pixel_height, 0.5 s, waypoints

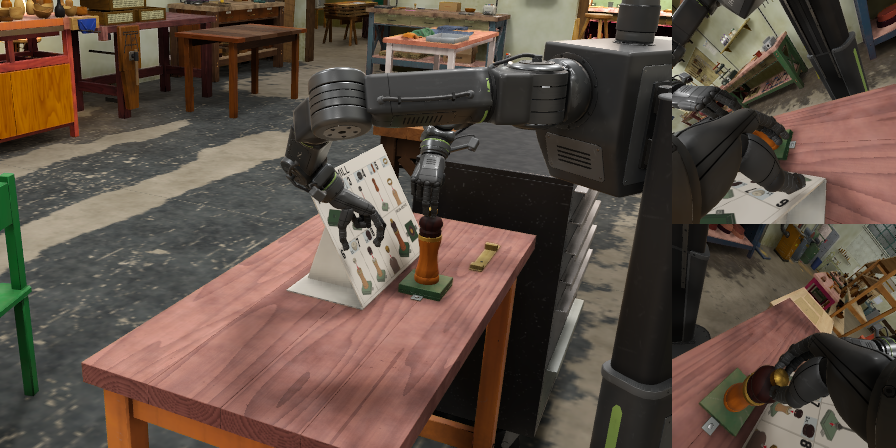R 225 505 1496, 1 100 1, -31 2 -95, 18, tips 12 24 104, 20 55 105, 5 55 105, -8 33 50, -18 33 45. L 72 538 1375, 12 99 -3, -97 11 -21, 50, tips 12 -8 105, 20 -70 105, 5 -71 105, -8 -34 56, -18 -33 51. Base. Camera 690, 1 34 94, 100 -4 0

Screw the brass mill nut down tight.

R432210185499609501485t502515496i499493498m500495498r500501498l500501498 L361242151500501501501t500500500i500501500m500500500r500500500l500500500 B500500500
